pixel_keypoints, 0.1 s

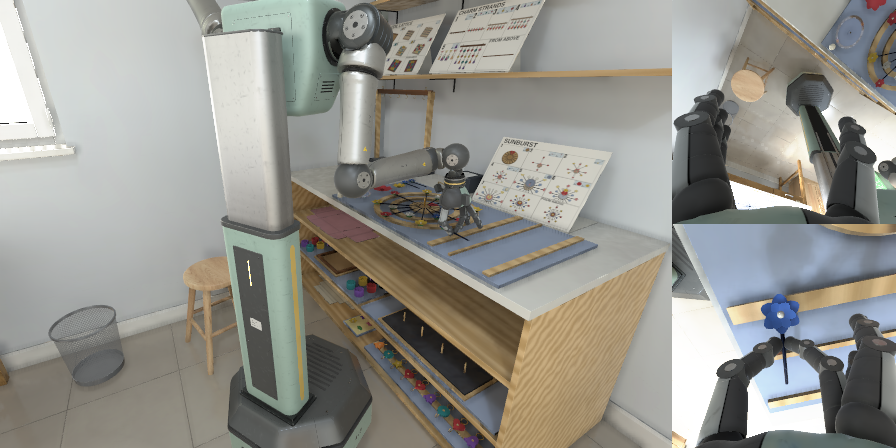R 368 19 1101, 11 90 41, 91 -26 33, 0, tips 0 -11 145, 23 79 145, 0 7 147, -23 86 142. L -222 -598 1437, 1 92 38, 84 19 -50, 126, tips 0 76 145, 23 -74 147, 0 -74 147, -23 -74 147. Base. Camera 1308, -2 -92 -38

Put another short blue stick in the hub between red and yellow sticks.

R615448520614501519617500514t500506498i500500500m500490495r500500500 L443232500459281500432282500 B500500500
